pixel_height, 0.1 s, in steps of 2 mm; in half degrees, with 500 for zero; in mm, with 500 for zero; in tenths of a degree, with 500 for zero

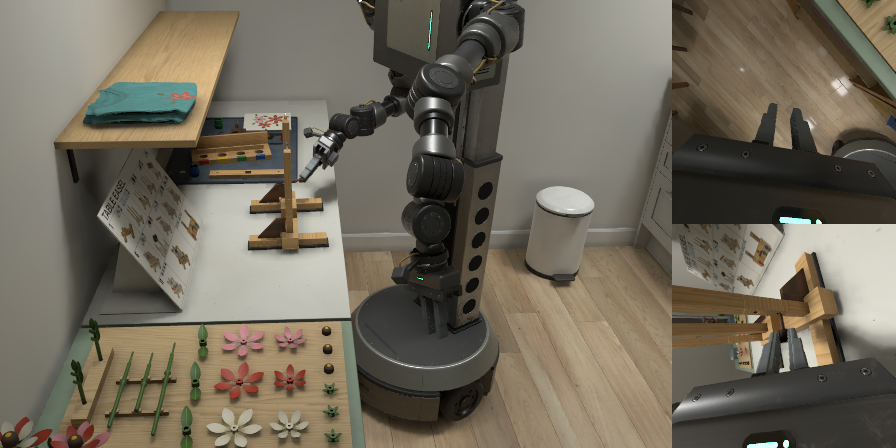R -87 848 1714, -57 50 -66, -5 78 63, 12. L 192 779 938, 13 95 -29, -53 32 79, 20. Base. Camera 1734, 0 51 86, 100 -1 0

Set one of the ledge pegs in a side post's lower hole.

R303175443500500500494 L435328478 B500500500
